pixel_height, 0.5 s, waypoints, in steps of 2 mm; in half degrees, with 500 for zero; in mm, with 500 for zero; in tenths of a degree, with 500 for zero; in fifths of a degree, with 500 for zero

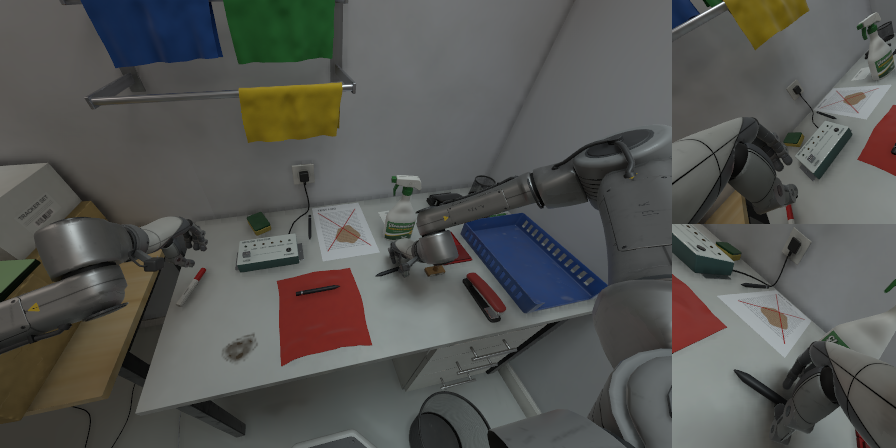R 206 668 501, 1 100 0, -34 0 94, 13, tips 16 30 122, 18 71 124, 7 47 80, -11 43 71. L -336 451 377, 2 98 17, -14 18 -97, 26, tips 15 -29 134, 25 -72 135, 7 -72 135, -11 -72 131. Base. Head -11 43. Camera 1414, 0 68 73, 100 0 0

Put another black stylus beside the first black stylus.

R395268367500500500501t500500500i500500500m500500500r500499500 L194253481500500500501t500501500i500500500r500500500 B500500500
